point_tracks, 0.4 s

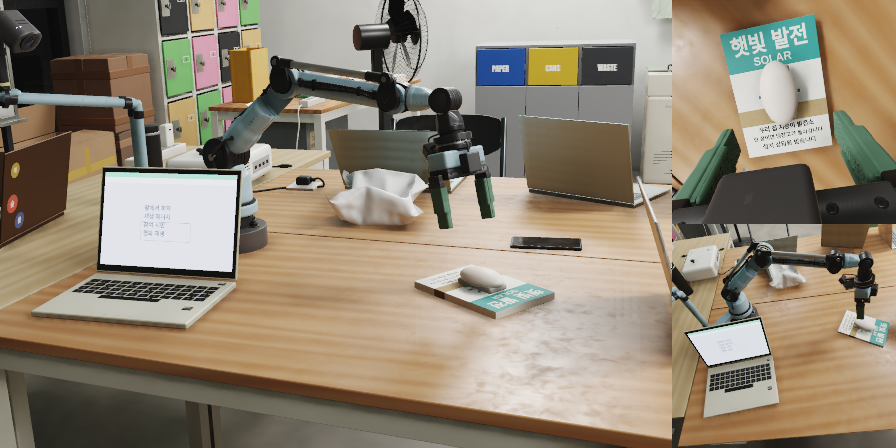R 237 -13 1518, 19 98 5, -82 18 -55, 94. Camera 543, -4 -96 -27
0: (453.9, 150.8, 1.512)
1: (488.3, 210.5, 1.549)
2: (442.3, 221.8, 1.487)

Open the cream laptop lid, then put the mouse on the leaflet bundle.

done
